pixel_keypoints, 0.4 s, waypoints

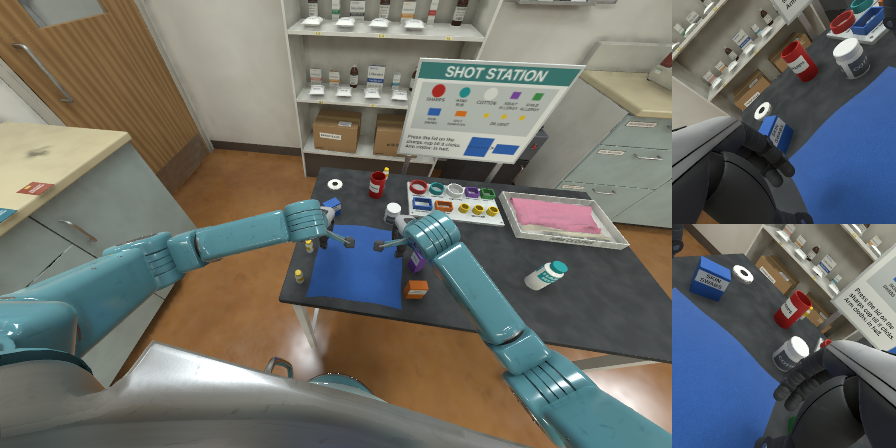R 166 58 610, 0 62 78, 13 -77 62, 39, tips 15 20 124, 21 74 125, 4 74 125. L -27 37 626, 0 62 78, -14 77 -62, 38, tips 15 -20 124, 21 -73 126, 4 -74 126. Base. Camera 609, 0 -63 -78

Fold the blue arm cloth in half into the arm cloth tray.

R562520611553567596553541591t500500500i500500500m500500500 L488508610488554600491533588t500500500i500501500m500500500 B500500500
